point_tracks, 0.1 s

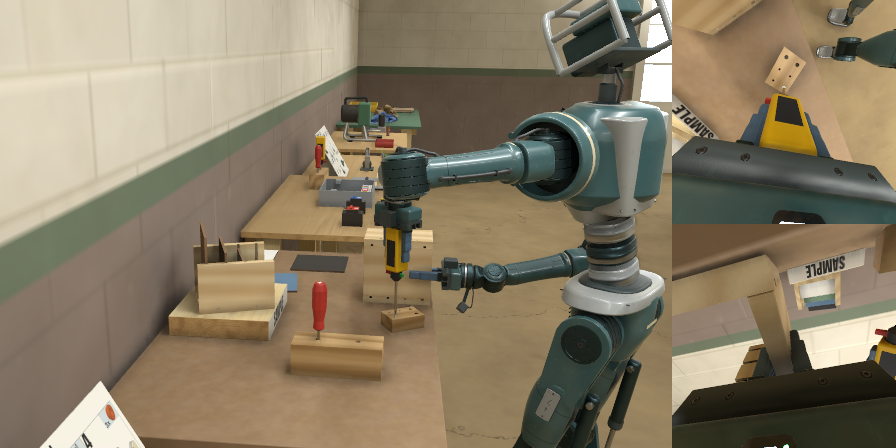R 207 130 1846, -99 -6 10, -11 24 -96, 18. L 145 73 1650, 0 97 25, 68 18 -71, 42. Base. Camera 680, 1 -97 -25
0: (458.5, 274.9, 1.834)
1: (412.8, 269.8, 1.864)
2: (412.7, 274.2, 1.828)
10: (397.1, 204.6, 1.620)
11: (405.8, 256.7, 1.628)
12: (386.5, 251.1, 1.672)
base: (0.000, 0.000, 0.000)

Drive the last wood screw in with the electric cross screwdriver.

0: (458.7, 274.5, 1.833)
1: (413.1, 269.7, 1.855)
2: (413.0, 272.1, 1.836)
10: (397.6, 193.0, 1.614)
11: (404.7, 244.9, 1.626)
12: (388.4, 240.4, 1.663)
